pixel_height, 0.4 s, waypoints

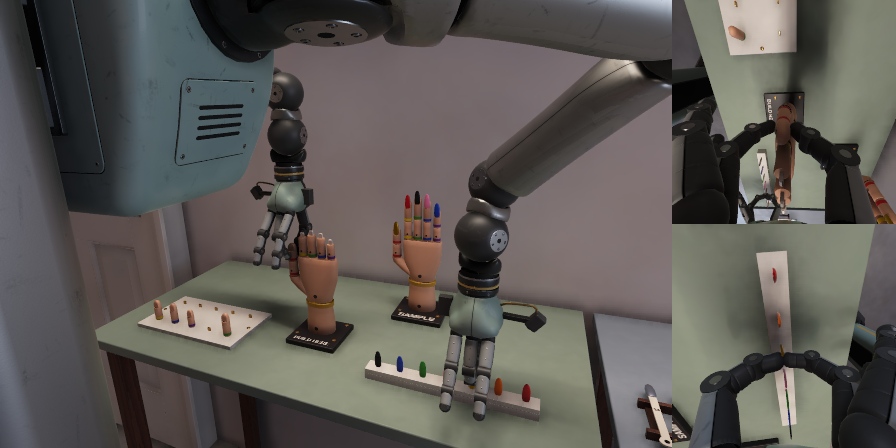R 197 432 583, -4 100 -7, -44 -8 -90, 0, tips 0 -9 128, 23 99 132, 0 6 130, -23 97 134. L -104 290 832, -3 100 -4, 54 5 84, 14, tips 0 15 143, 23 -81 144, 0 -17 146, -23 -80 144. Base. Camera 473, -1 27 96, 100 5 0

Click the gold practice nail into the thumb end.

R471373048t500513490i500490508m500477483r500493505 L290244195500500500501t500502498i500500500m500499498r500500500 B500500500
